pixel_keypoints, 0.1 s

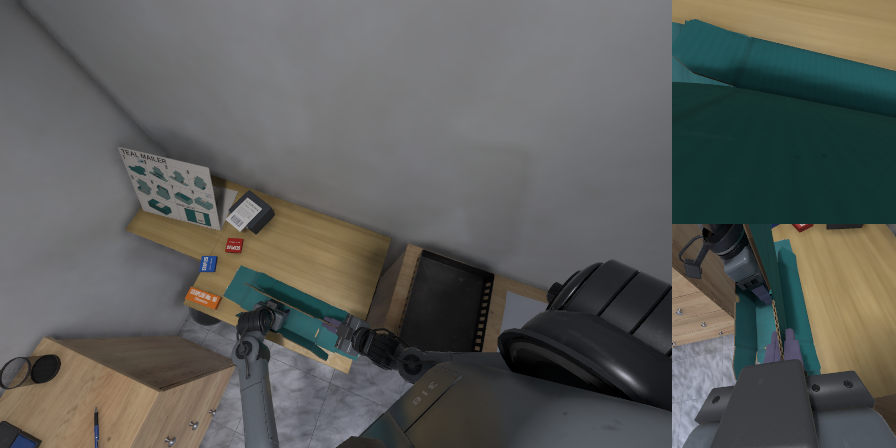R -23 300 819, -70 -7 71, 41 -86 31, 7. L -198 294 927, 10 13 99, 92 37 -14, 55. Base. Head -37 69. Camera 989, 0 -36 -93

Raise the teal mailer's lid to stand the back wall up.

R520670512490652513492645510 L430638506452634506433621506 B500500500
